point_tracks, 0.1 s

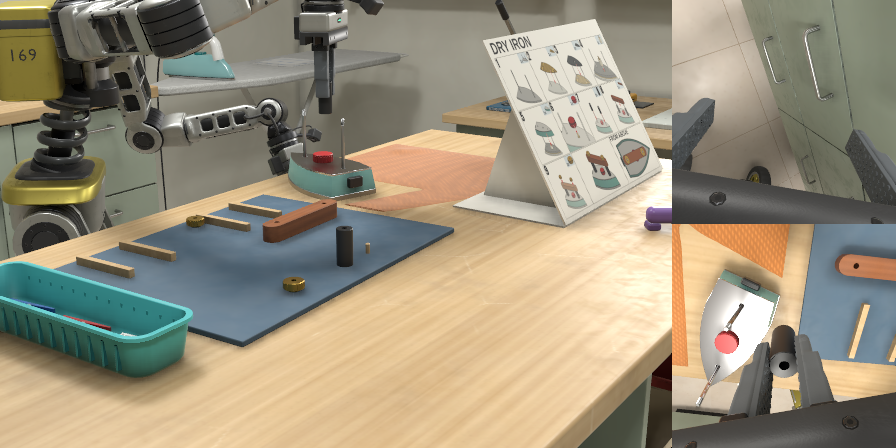R -17 -214 1482, 1 96 28, -27 28 -92, 20. L -68 -51 2065, 35 94 2, 31 -9 -94, 110. Base. Camera 1316, -2 -96 -29
0: (323.0, 10.2, 1.448)
1: (327.7, 86.0, 1.500)
2: (320.7, 89.6, 1.463)
10: (285.1, 148.9, 2.062)
11: (312.7, 196.4, 2.003)
12: (296.0, 203.3, 2.126)
base: (0.000, 0.000, 0.000)

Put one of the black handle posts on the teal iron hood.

0: (316.3, 3.1, 1.499)
1: (319.1, 77.1, 1.547)
2: (316.0, 79.4, 1.521)
10: (285.1, 148.9, 2.062)
11: (312.7, 196.5, 2.003)
12: (296.0, 203.4, 2.126)
